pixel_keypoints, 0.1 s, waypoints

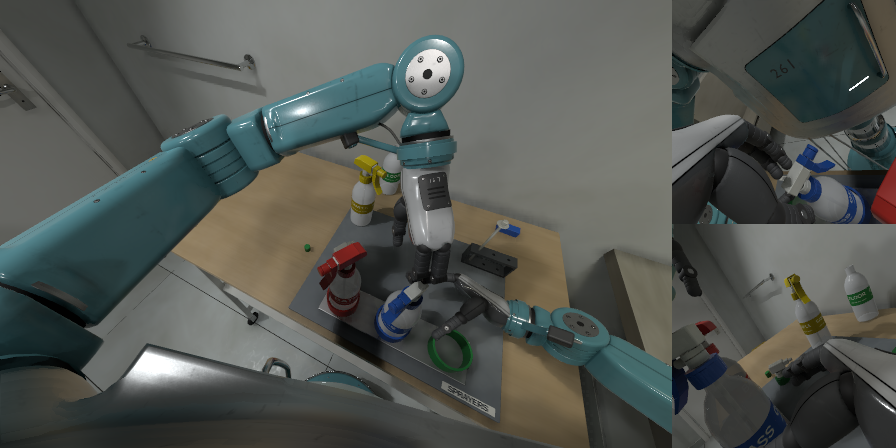R 180 160 449, -93 34 15, -18 -77 61, 96, tips 16 -9 124, 21 103 125, 4 103 126. L 107 47 337, 1 60 80, -22 -78 59, 42, tips 17 -18 124, 20 -77 125, 4 -75 125. Base. Camera 1396, 0 -62 -78

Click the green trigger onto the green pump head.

R658553515606620569588545566t500497499i500503499m500503500 L536394694519462636535503647t499501500i500499500m500499500 B500500500
